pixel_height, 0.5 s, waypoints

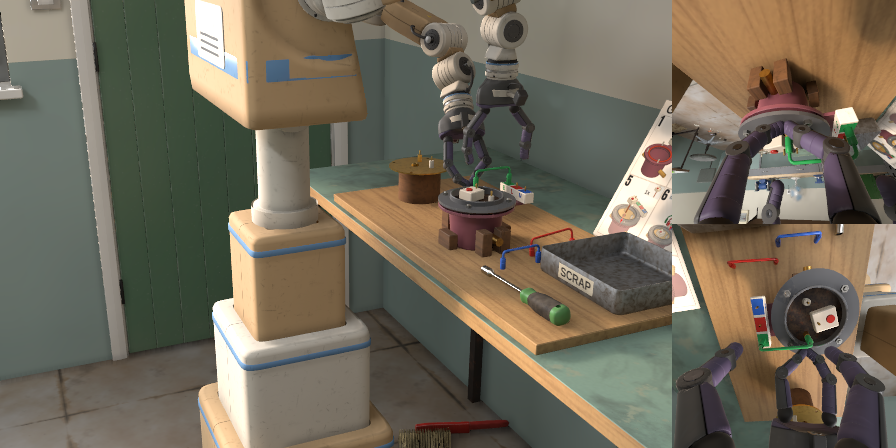R 303 408 1519, 0 100 0, -97 0 -26, 96, tips 0 -57 146, 0 56 146. L 254 469 1544, 8 82 -57, 99 -1 12, 0, tips 0 6 144, 0 -4 145. Base. Camera 591, 0 34 94, 100 1 0

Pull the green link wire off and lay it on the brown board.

R492170149500486500501t500500500i500500500 L467184115501500501501t500478487i500534477
